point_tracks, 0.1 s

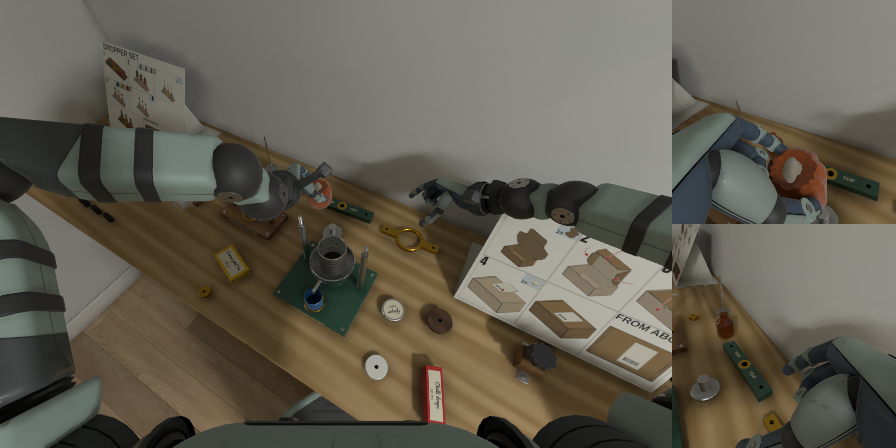R 185 -36 633, -66 50 56, -11 -80 59, 47, tips 13 -1 104, 13 80 105, 5 36 62, -8 34 55. L -38 -73 588, 56 26 78, 42 73 -54, 30, tips 12 -12 104, 12 -73 105, 5 -38 53, -8 -36 47. Base. Head 0 54. Camera 693, 0 -59 -81
0: (466.4, 174.9, 0.566)
1: (421.7, 218.6, 0.613)
2: (413.2, 195.8, 0.652)
3: (0.013, -0.001, 0.104)
4: (0.013, 0.080, 0.105)
5: (0.005, 0.036, 0.062)
6: (-0.008, 0.034, 0.055)
10: (275.1, 163.9, 0.494)
11: (321.8, 196.3, 0.575)
12: (312.5, 180.4, 0.602)
13: (0.012, -0.012, 0.104)
14: (0.012, -0.073, 0.105)
15: (0.005, -0.038, 0.053)
16: (-0.008, -0.036, 0.047)
base: (0.000, 0.000, 0.000)
head: (0.000, 0.943)

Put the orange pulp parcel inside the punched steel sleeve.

0: (466.5, 174.9, 0.566)
1: (421.8, 218.7, 0.613)
2: (413.2, 195.8, 0.653)
3: (0.013, -0.002, 0.104)
5: (0.005, 0.037, 0.061)
10: (287.7, 177.9, 0.491)
11: (332.2, 208.4, 0.571)
12: (326.5, 196.1, 0.591)
13: (0.013, -0.023, 0.103)
14: (0.013, -0.063, 0.105)
head: (0.001, 0.940)
